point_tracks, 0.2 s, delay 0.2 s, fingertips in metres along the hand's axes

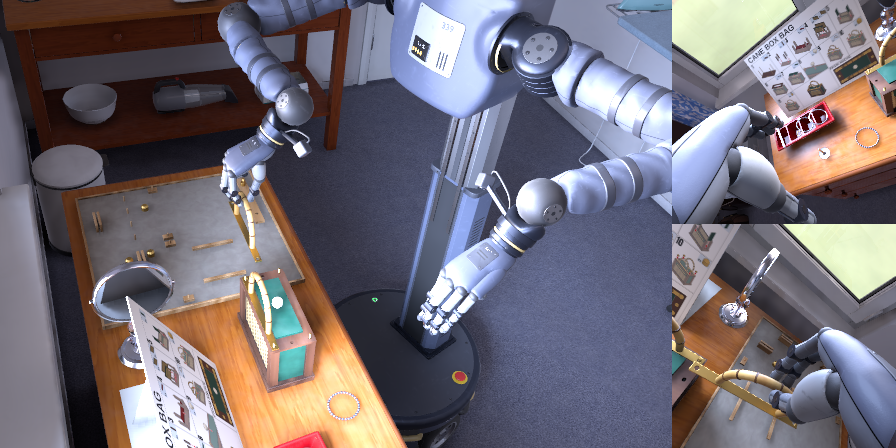R -189 -54 1439, -9 74 67, -92 19 -34, 8, tips 15 35 124, 24 57 125, 6 58 125, -10 43 56, -22 42 51. L 192 132 1140, -9 74 66, 86 -28 43, 96, tips 15 12 123, 21 -106 124, 4 -106 125, -12 -107 122, -28 -104 102. Base. Camera 1202, 9 -74 -67
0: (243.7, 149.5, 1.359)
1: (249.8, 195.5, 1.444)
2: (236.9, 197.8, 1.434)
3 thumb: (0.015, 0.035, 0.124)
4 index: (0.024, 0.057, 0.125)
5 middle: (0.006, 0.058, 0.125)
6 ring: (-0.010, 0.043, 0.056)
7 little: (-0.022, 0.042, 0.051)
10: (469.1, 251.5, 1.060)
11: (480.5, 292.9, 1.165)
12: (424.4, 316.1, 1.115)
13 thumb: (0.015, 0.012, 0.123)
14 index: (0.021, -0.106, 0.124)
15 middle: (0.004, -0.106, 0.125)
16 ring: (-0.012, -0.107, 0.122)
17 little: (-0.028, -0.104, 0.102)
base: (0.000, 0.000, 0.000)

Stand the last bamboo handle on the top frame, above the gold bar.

0: (269.5, 174.3, 1.297)
1: (272.4, 221.2, 1.380)
2: (262.8, 223.1, 1.373)
3 thumb: (0.015, 0.044, 0.121)
4 index: (0.023, 0.053, 0.124)
5 middle: (0.006, 0.054, 0.123)
7 little: (-0.021, 0.041, 0.051)
10: (469.2, 251.7, 1.061)
11: (480.5, 293.0, 1.165)
12: (424.5, 316.2, 1.115)
